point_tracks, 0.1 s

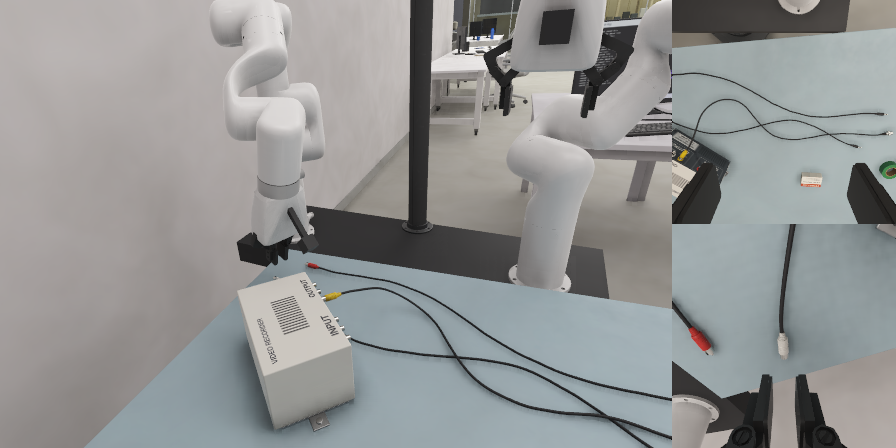R -119 53 803, -10 79 61, -74 34 -57, 17. L 289 -163 547, 7 89 44, 88 15 -44, 89. Camera 1283, -7 -89 -44
0: (277.3, 200.4, 0.729)
1: (283.8, 245.5, 0.813)
2: (268.8, 252.4, 0.792)
10: (559.3, 6.8, 0.494)
11: (589.8, 105.9, 0.523)
12: (501.7, 104.7, 0.571)

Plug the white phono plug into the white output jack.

0: (276.1, 204.8, 0.737)
1: (283.6, 248.9, 0.821)
2: (268.2, 255.5, 0.801)
10: (559.3, 6.8, 0.494)
11: (589.9, 105.8, 0.523)
12: (501.7, 104.6, 0.572)
